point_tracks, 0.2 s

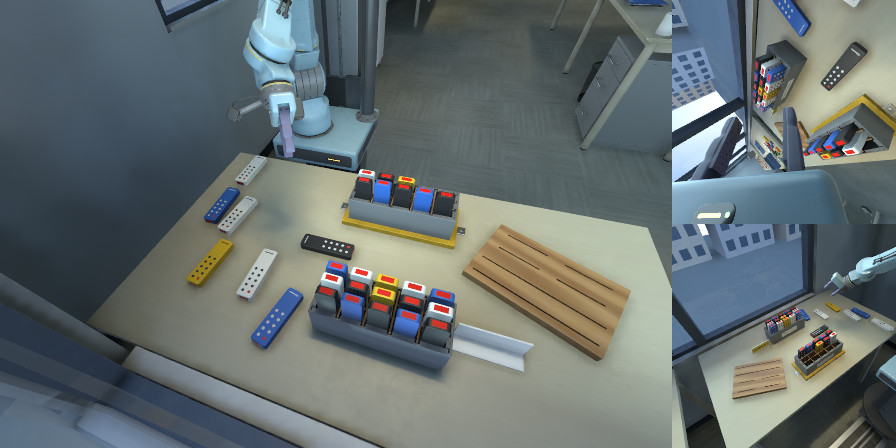R -95 -145 598, 17 98 10, -20 -6 98, 50. Base. Camera 624, -5 -66 -75
0: (275.7, 87.2, 0.586)
1: (287.9, 146.3, 0.563)
2: (286.1, 152.6, 0.632)
base: (0.000, 0.000, 0.000)

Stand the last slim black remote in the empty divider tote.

0: (283.1, 94.1, 0.595)
1: (287.3, 152.2, 0.565)
2: (293.5, 158.4, 0.635)
